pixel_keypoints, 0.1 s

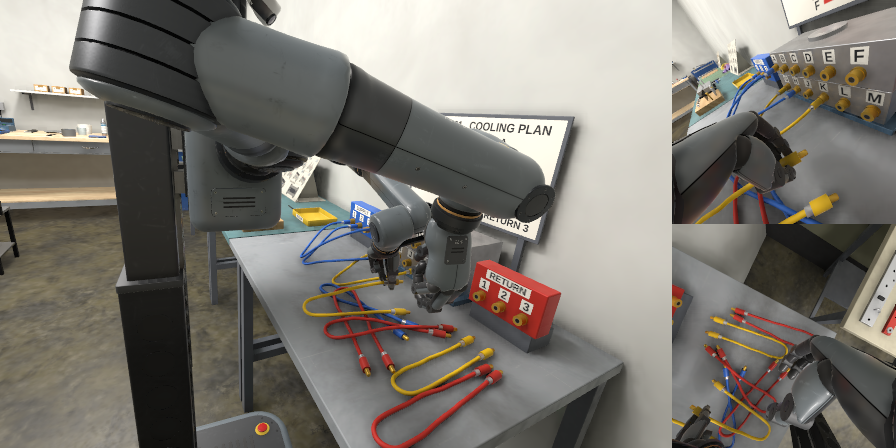R 148 87 552, -26 32 91, 9 95 -30, 48, tips 17 14 123, 26 79 124, 6 79 125, -13 40 67. L 137 146 839, 15 92 36, 17 34 -93, 9, tips 16 -33 124, 25 -60 125, 6 -57 124, -14 -43 57. Base. Camera 1279, 8 -95 -30

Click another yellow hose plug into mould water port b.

R621540602580550580589608563t500500500i500500500r500500500 L541507519551573514548569504t505474490i499514494m500511494r500500500 B500500500
